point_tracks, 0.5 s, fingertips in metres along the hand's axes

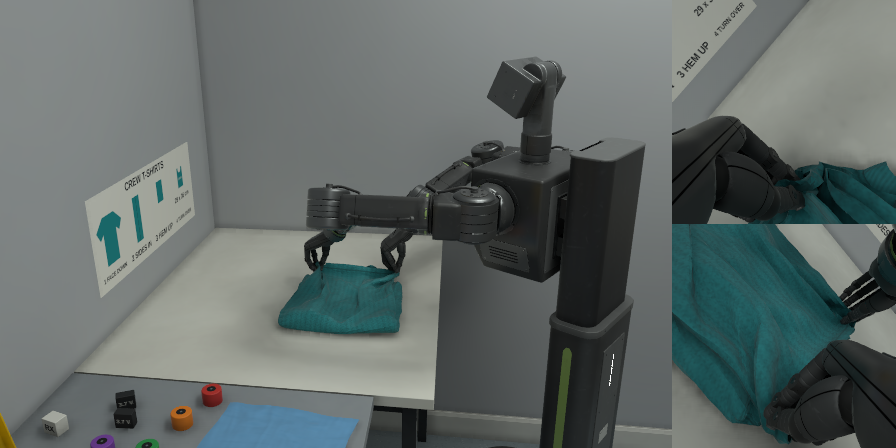R 164 122 1777, 15 93 34, -99 16 0, 0, tips 12 37 104, 18 39 105, 5 43 106, -10 38 102, -23 40 92. L -49 117 1809, -1 94 35, 92 15 -36, 0, tips 13 -33 105, 18 -45 106, 3 -43 106, -10 -38 102, -23 -40 92. Base. Camera 775, -3 -94 -34
0: (389.7, 227.1, 1.736)
1: (398.8, 267.3, 1.777)
2: (391.5, 268.5, 1.777)
3 thumb: (0.012, 0.037, 0.104)
4 index: (0.018, 0.039, 0.105)
5 middle: (0.005, 0.043, 0.106)
6 ring: (-0.010, 0.038, 0.102)
7 little: (-0.023, 0.040, 0.092)
10: (317.1, 224.7, 1.766)
11: (320.4, 265.7, 1.805)
12: (313.9, 264.5, 1.812)
13 thumb: (0.013, -0.033, 0.105)
14 index: (0.018, -0.045, 0.106)
15 middle: (0.003, -0.043, 0.106)
16 ring: (-0.010, -0.038, 0.102)
17 little: (-0.023, -0.040, 0.092)
base: (0.000, 0.000, 0.000)

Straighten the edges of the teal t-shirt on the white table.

0: (392.1, 224.2, 1.748)
1: (400.0, 264.4, 1.789)
2: (392.8, 265.4, 1.789)
3 thumb: (0.018, 0.068, 0.085)
4 index: (0.016, 0.022, 0.096)
5 middle: (0.004, 0.031, 0.100)
7 little: (-0.023, 0.041, 0.092)
10: (313.9, 221.9, 1.779)
11: (317.2, 262.6, 1.819)
12: (310.8, 261.3, 1.826)
13 thumb: (0.017, -0.069, 0.085)
14 index: (0.016, -0.022, 0.095)
15 middle: (0.004, -0.034, 0.100)
base: (0.000, 0.000, -0.001)
